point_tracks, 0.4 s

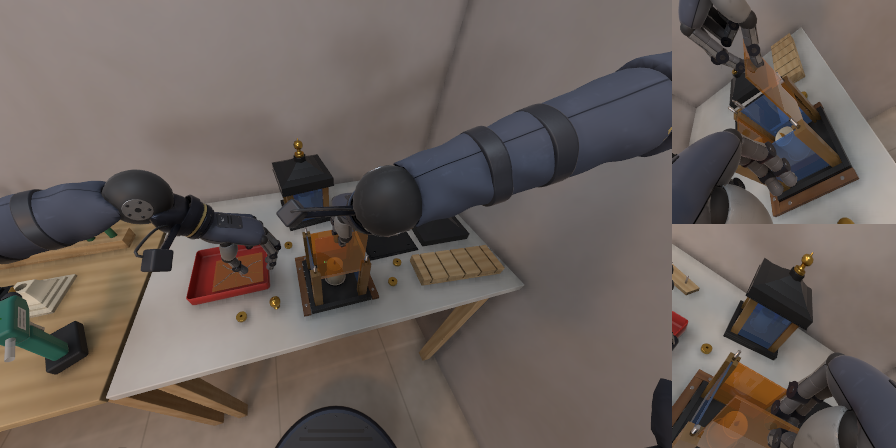R 11 29 450, -6 66 75, -17 -74 65, 0, tips 15 41 123, 24 51 125, 6 53 124, -10 43 56, -22 42 51. L -162 83 464, 0 71 71, -93 27 -27, 34, tips 15 -22 124, 24 -71 126, 6 -71 126, -10 -40 66, -21 -39 60. Base. Head 0 45. Camera 589, 0 -71 -70
0: (346.4, 191.3, 0.360)
1: (341.6, 241.9, 0.443)
2: (339.8, 234.0, 0.456)
3: (0.015, 0.041, 0.123)
4: (0.024, 0.051, 0.125)
5: (0.006, 0.053, 0.124)
6: (-0.010, 0.043, 0.056)
7: (-0.022, 0.042, 0.051)
10: (237.7, 222.2, 0.379)
11: (241.6, 268.2, 0.457)
12: (268.7, 259.8, 0.471)
13: (0.015, -0.022, 0.124)
14: (0.024, -0.071, 0.126)
15: (0.006, -0.071, 0.126)
16: (-0.010, -0.040, 0.066)
17: (-0.021, -0.039, 0.060)
base: (0.000, 0.000, 0.000)
head: (0.001, 0.782)

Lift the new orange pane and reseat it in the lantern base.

0: (345.6, 216.7, 0.397)
1: (341.3, 258.9, 0.480)
2: (339.5, 250.9, 0.493)
3: (0.023, 0.085, 0.093)
4: (0.016, 0.024, 0.109)
5: (0.004, 0.031, 0.110)
6: (-0.010, 0.043, 0.055)
7: (-0.022, 0.041, 0.051)
10: (237.9, 222.1, 0.379)
11: (241.8, 268.0, 0.457)
12: (268.8, 259.7, 0.472)
